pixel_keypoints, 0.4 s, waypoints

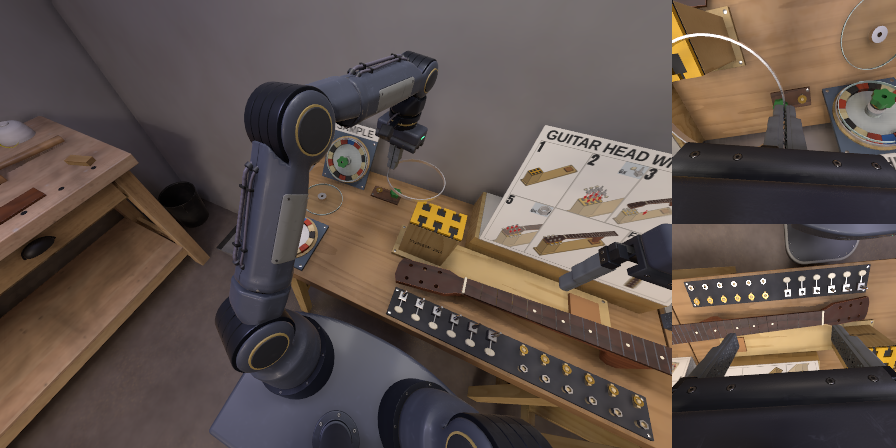R 382 102 326, 0 57 82, -90 -36 25, 110. L 155 -166 660, 1 57 82, -75 -54 38, 2. Base. Camera 649, 0 -57 -82

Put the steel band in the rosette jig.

R882551500841645500727582500 L497366489495422488499426493 B500500500
